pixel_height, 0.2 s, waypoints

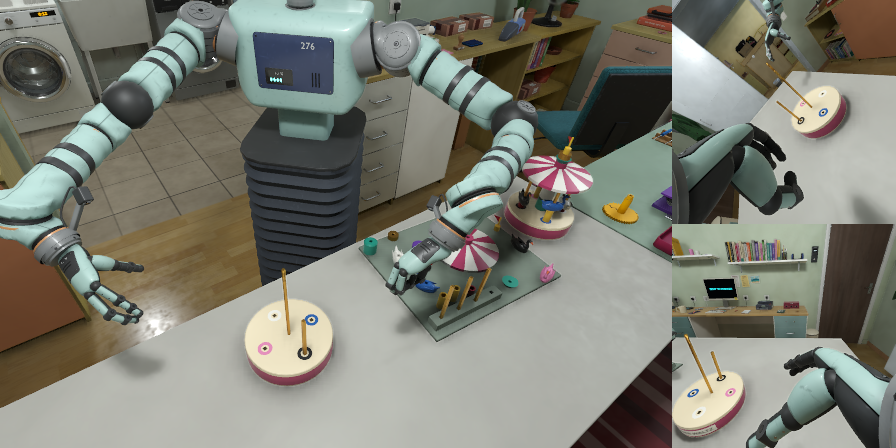R -312 511 420, 68 70 23, 30 2 -95, 81, tips 13 -10 103, 18 89 104, 3 90 105. L 140 561 472, -5 100 -6, 84 8 54, 9, tips 15 -24 91, 15 -55 92, 5 -37 62. Base. Camera 711, 2 65 76, 100 -2 0

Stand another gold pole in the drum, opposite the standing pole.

R136289200500500500500t500500500i500500500m500500500 L429282149501502501499t500501500i500500500m500500500 B500500500
